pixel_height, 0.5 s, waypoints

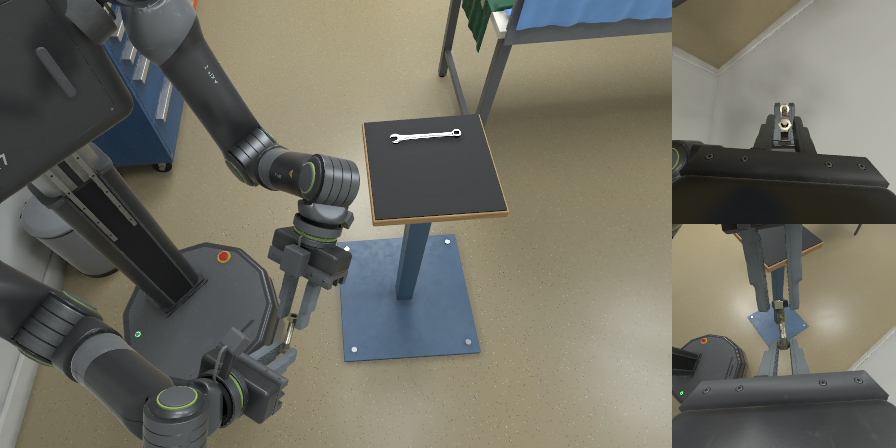R -117 667 174, 42 71 56, 86 -11 -50, 16. L -97 625 220, -30 69 -66, 82 -17 -55, 25. Camera 824, -5 86 51, 100 5 0

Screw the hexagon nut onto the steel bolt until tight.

R282352157500500500485 L292314200518460538475
